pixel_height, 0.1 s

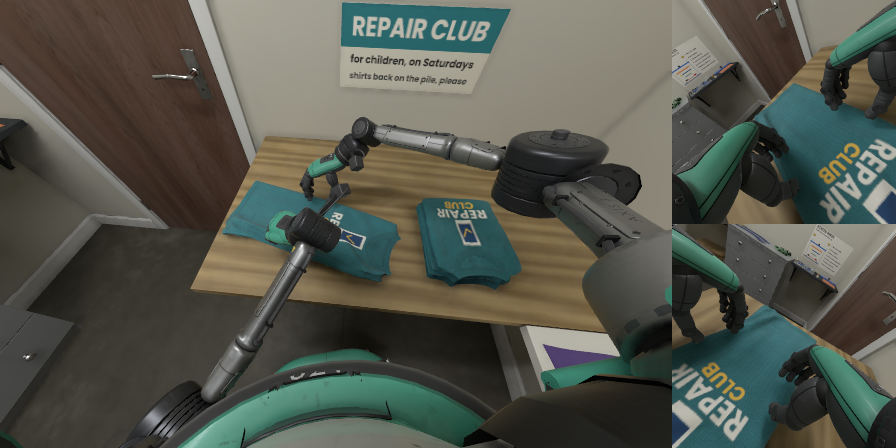R -41 479 443, -7 98 -16, -99 -5 12, 40, tips 15 20 124, 21 74 126, 4 74 125, -12 75 122, -28 78 109. L -94 480 307, 6 98 17, 82 5 -57, 40, tips 15 -20 124, 21 -74 125, 4 -74 125, -13 -75 121, -28 -77 109. Base. Head -9 49. Camera 530, 1 81 59, 100 -1 0

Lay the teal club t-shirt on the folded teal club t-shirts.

R319198046500500500501t500500500i500500500m500500500r500500500l500500500 L296237045500500500501t500500500i500500500m500500500r500500500l500500500 B500500500
